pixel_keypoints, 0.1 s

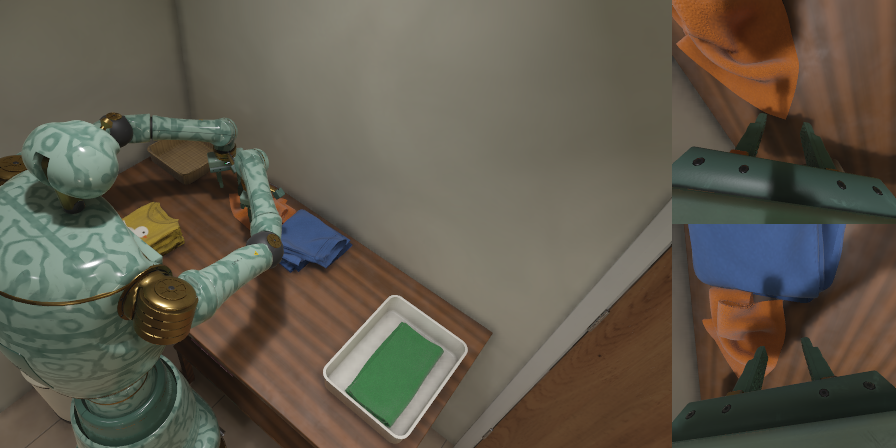R -244 -35 1517, -7 62 78, -23 75 -62, 48. L -345 -138 1622, -5 64 77, -96 18 -21, 48. Base. Camera 1249, 10 -65 -75

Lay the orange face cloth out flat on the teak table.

R419441504426469504418494504 L390396503383440502406434503 B500500500
